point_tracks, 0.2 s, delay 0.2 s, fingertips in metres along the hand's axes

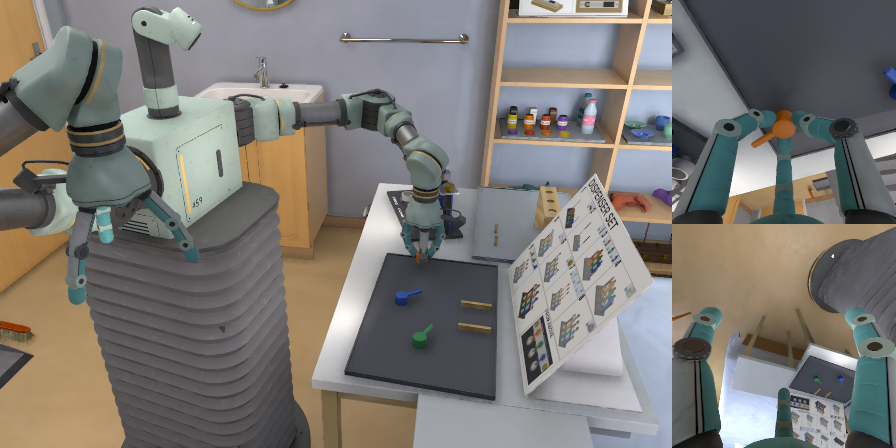R -270 44 703, 2 88 47, 38 -44 81, 142, tips 0 -82 147, 71 41 147, -71 41 147. L 209 72 1321, 3 88 48, -13 48 -87, 21, tips 0 18 146, 16 -9 146, -17 -10 146. Base. Camera 1537, -2 -88 -47
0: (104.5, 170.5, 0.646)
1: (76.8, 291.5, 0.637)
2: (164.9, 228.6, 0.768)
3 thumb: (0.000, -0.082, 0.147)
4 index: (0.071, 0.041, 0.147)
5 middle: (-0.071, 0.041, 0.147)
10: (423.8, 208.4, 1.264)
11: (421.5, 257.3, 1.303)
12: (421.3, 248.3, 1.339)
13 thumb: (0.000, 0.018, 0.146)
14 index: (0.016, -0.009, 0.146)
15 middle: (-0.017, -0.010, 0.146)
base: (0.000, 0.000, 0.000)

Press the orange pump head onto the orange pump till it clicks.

0: (104.2, 170.3, 0.646)
1: (76.6, 291.2, 0.637)
2: (164.6, 228.5, 0.769)
10: (416.7, 167.3, 1.298)
11: (416.7, 214.7, 1.343)
12: (412.5, 210.1, 1.365)
13 thumb: (0.000, 0.005, 0.140)
14 index: (-0.001, 0.001, 0.137)
15 middle: (-0.002, -0.001, 0.138)
